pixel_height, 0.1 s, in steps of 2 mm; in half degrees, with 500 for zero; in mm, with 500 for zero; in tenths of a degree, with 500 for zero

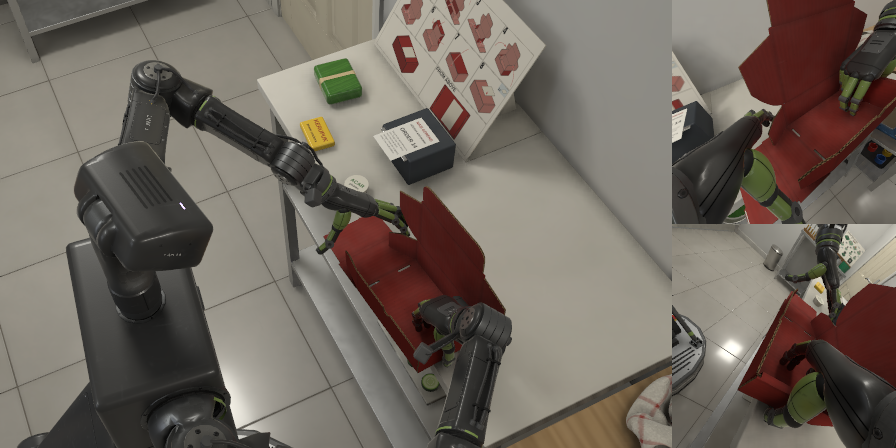R 149 1378 773, 0 100 0, -45 0 89, 68, tips 15 3 124, 25 86 125, 7 85 124, -10 40 66, -21 39 59. L 25 1353 966, 13 91 -41, -98 4 -22, 96, tips 15 36 106, 21 -130 107, 4 -130 109, -13 -131 104, -31 -125 84. Base. Camera 2244, -2 80 60, 100 2 0

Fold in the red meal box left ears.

R433346425496500499504t499501500i498504501m499506501r500500500l500500500 L365249446500491498500t500500501i500500500m500501500r500500500l500500499 B500500500
